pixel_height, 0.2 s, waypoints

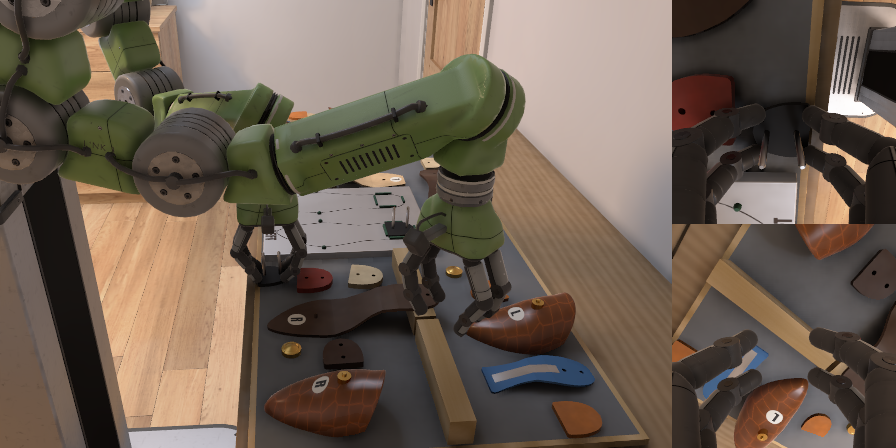R 139 440 599, 0 100 0, -72 0 69, 39, tips 18 -28 146, 18 28 147, -18 28 147, -18 -27 146. L -99 538 833, 0 100 0, -100 0 -8, 28, tips 18 21 145, 18 -22 146, -18 -23 146, -18 23 146. Base. Camera 565, 0 48 88, 100 -1 0

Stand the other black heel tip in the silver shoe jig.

R449307126500500500501t500500500i500501500m500500500r500500500 L269268027500500500484t500496499i500510497m500511497r500491498 B500500500
